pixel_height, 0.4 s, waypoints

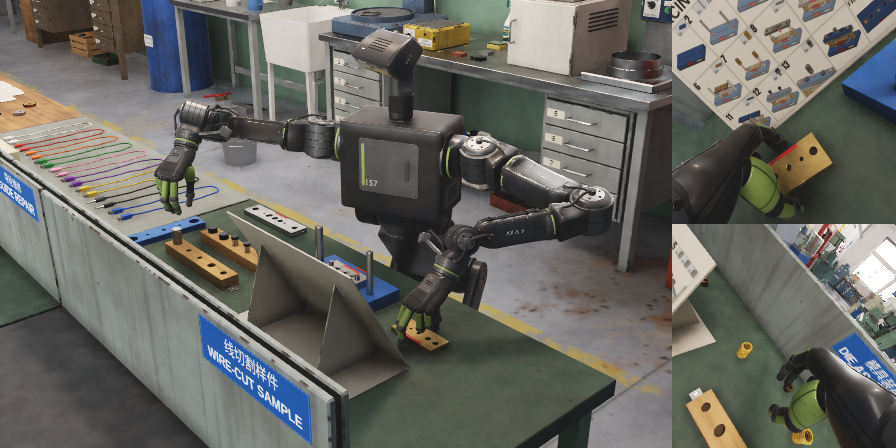R -391 726 1771, 1 100 0, -47 0 -88, 34, tips 15 22 125, 24 72 125, 7 71 125, -10 40 66, -22 39 59. L 157 921 1486, 1 100 0, 81 0 58, 75, tips 15 -2 124, 23 -92 126, 6 -92 125, -10 -40 66, -21 -39 59. Base. Camera 939, -1 41 91, 100 3 0

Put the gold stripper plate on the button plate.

R181204214500500500499t500499500i500500500m500501500r500500500l500500500 L419332015500500500489t500493501i500504500m500505500r500500500l500500499
